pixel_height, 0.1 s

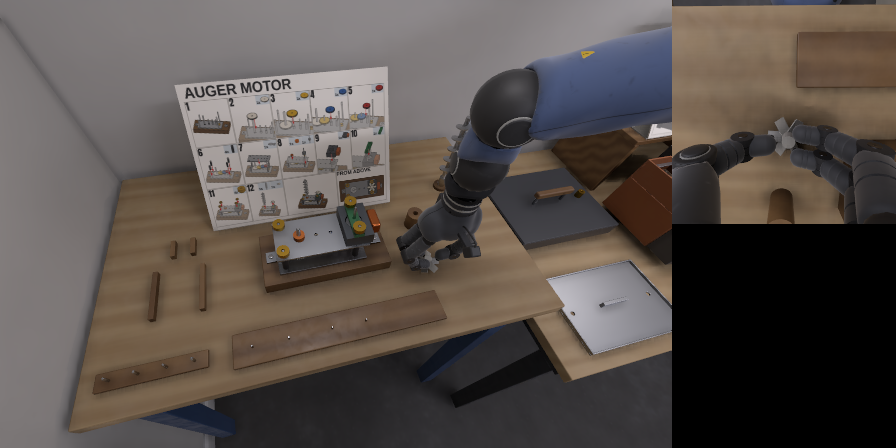R 221 571 342, 0 100 0, -98 0 -17, 17, tips 0 -21 158, 15 19 159, -15 18 160. Base. Camera 588, 3 80 60, 100 -4 0

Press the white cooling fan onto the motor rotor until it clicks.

R429258018500500500502t500499501i500501501m500501501 B500500500
